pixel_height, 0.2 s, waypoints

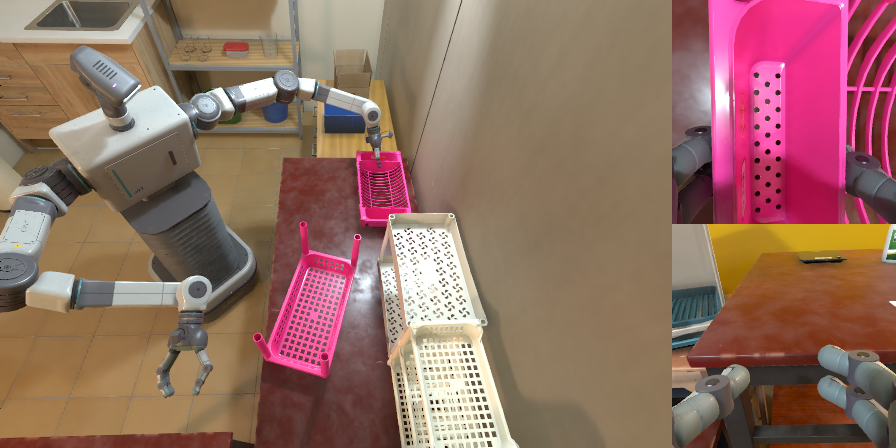R -349 883 139, 4 26 -96, -100 -1 -4, 46, tips 0 -32 145, 12 31 147, -12 31 147. L 228 1076 1150, 24 94 -24, -4 -24 -97, 53, tips 0 37 145, 12 -33 147, -12 -32 147. Camera 1138, 2 81 58, 100 -3 0

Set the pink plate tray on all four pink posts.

R181388255t500500500i500500500m500500500 L376156095499501501485t500453479i500539485m500538485
